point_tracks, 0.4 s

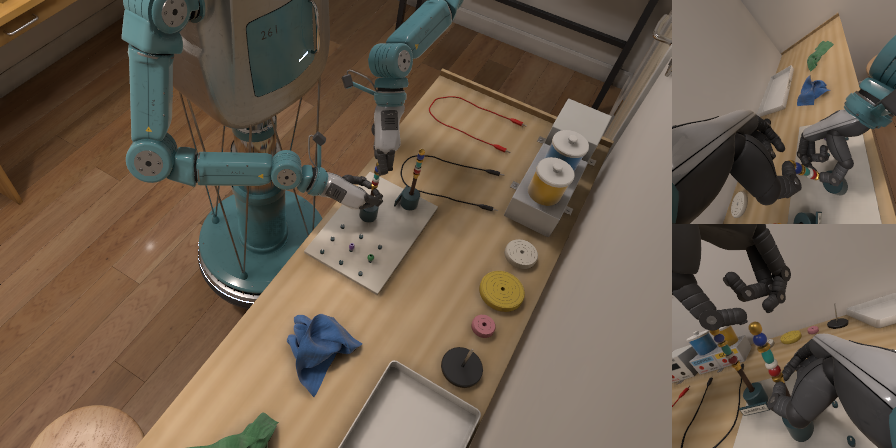R 92 -77 1333, 67 -10 73, 59 67 -45, 1, tips 19 34 107, 19 54 108, 6 45 62. L 94 -128 1251, -5 58 81, -10 -81 57, 9, tips 17 -30 106, 18 -65 108, 6 -43 74. Base. Camera 1133, 5 -59 -81
0: (340.4, 192.8, 1.245)
1: (372.2, 186.9, 1.337)
2: (377.8, 192.7, 1.328)
3: (0.019, 0.034, 0.107)
4: (0.019, 0.054, 0.108)
5: (0.006, 0.045, 0.062)
10: (385.4, 124.2, 1.153)
11: (377.5, 158.8, 1.259)
12: (379.4, 169.0, 1.242)
13: (0.017, -0.030, 0.106)
14: (0.018, -0.065, 0.108)
15: (0.006, -0.043, 0.074)
base: (0.000, 0.000, 0.000)

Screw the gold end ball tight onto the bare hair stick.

0: (340.3, 192.8, 1.245)
1: (372.1, 186.9, 1.337)
2: (377.6, 192.6, 1.328)
3: (0.020, 0.050, 0.099)
4: (0.022, 0.041, 0.099)
10: (385.6, 122.8, 1.155)
11: (374.3, 159.3, 1.258)
12: (383.7, 167.1, 1.246)
13: (0.018, -0.030, 0.106)
14: (0.018, -0.064, 0.108)
15: (0.006, -0.044, 0.074)
